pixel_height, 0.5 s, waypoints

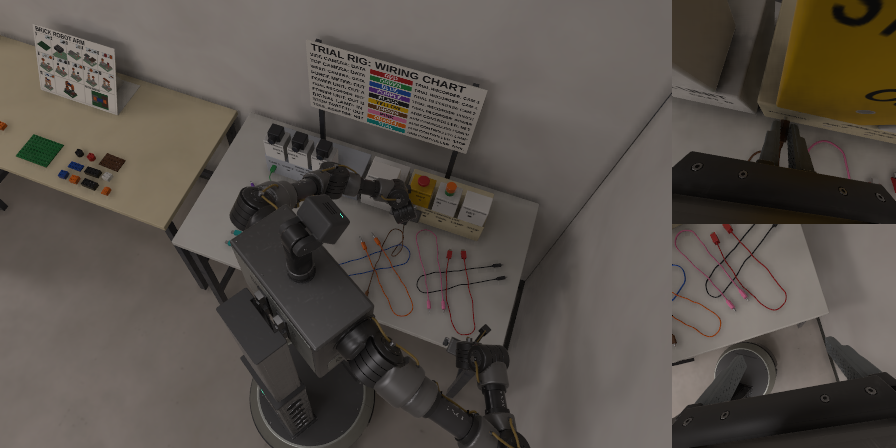R 384 1665 455, 17 93 33, 89 0 -45, 110. L 256 1800 1021, 18 87 45, 93 0 -37, 12. Base. Camera 1874, -1 88 48, 100 1 0

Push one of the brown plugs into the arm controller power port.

R464348209500500500500 L407210074501500499488 B500500500
